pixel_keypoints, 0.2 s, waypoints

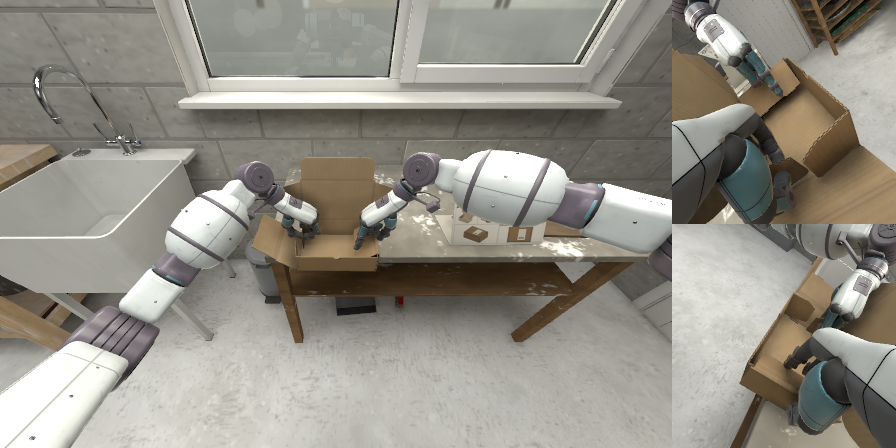R 129 53 715, 13 73 67, -99 9 10, 19, tips 4 50 148, 30 125 155, 8 54 93. L -103 42 771, 0 66 75, -100 -1 1, 0, tips 25 -44 133, 28 -63 134, 9 -56 77. Base. Head 0 43. Camera 1360, 0 -73 -68

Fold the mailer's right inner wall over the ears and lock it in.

R541480504549524503534525505t500500500i498500500m500500500 L464486517464522514473522514t502480490i504517489m500501501 B500500500
